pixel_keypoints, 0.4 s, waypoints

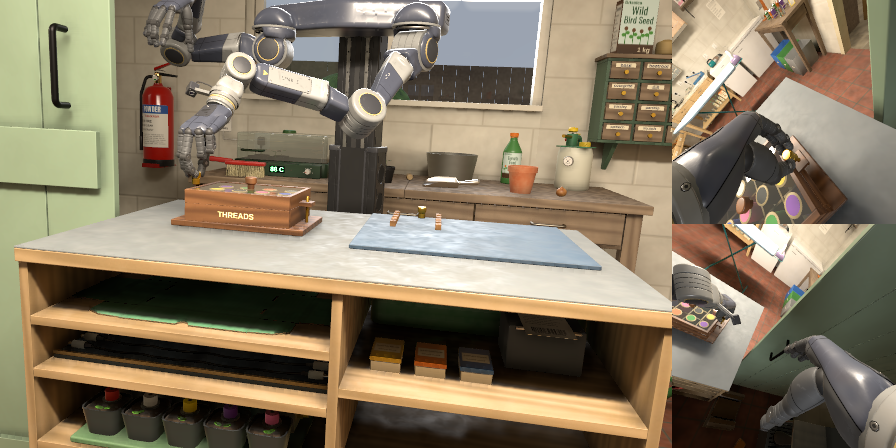R -392 -440 1355, -5 98 18, -36 15 -92, 96, tips 15 -12 123, 21 106 124, 4 106 125, -13 107 122, -28 104 102. L -286 -109 1126, -5 99 16, 44 -12 89, 11, tips 15 -33 124, 24 -58 125, 7 -59 125, -10 -43 56, -22 -42 51. Base. Camera 1115, 5 -98 -18

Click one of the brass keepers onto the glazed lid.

R340156500355237500325227500t500500500 L361333500363422496357422504t501489497i499506498m500506498r500500500l501501501 B500500500
